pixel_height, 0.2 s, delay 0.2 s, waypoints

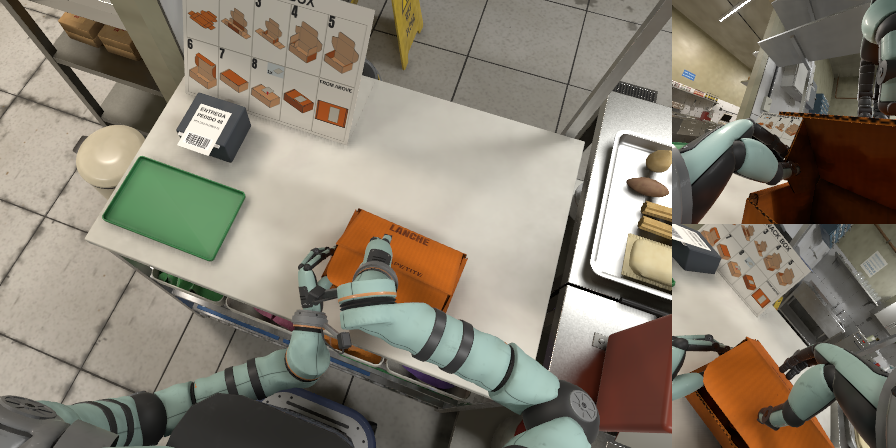R 50 805 249, 2 100 5, 30 -5 95, 51, tips 13 7 104, 18 71 105, 3 71 105. L -18 875 295, 60 22 77, 60 51 -62, 0, tips 15 -32 105, 18 -47 107, 3 -42 104. Base. Camera 978, -2 93 38, 100 2 0

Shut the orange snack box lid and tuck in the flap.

R372268163500500500501t500500500i500500500m500500500 L334254103500501500500t495491497i499510496m500500500 B500500500
